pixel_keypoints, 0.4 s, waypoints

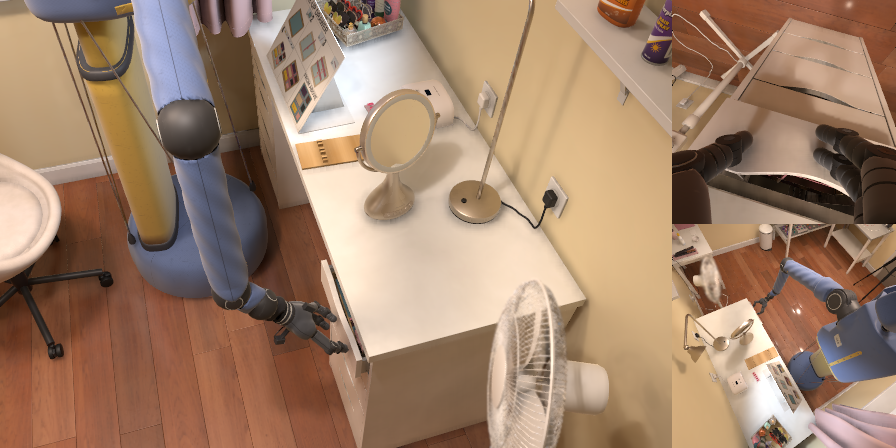R -5 291 1712, 65 38 65, -38 -57 72, 75, tips 0 -50 176, 15 48 178, -15 48 177. Base. Camera 1558, 2 -63 -77

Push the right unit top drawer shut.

R476640503514679501498639505t500500500i500500500m500500500
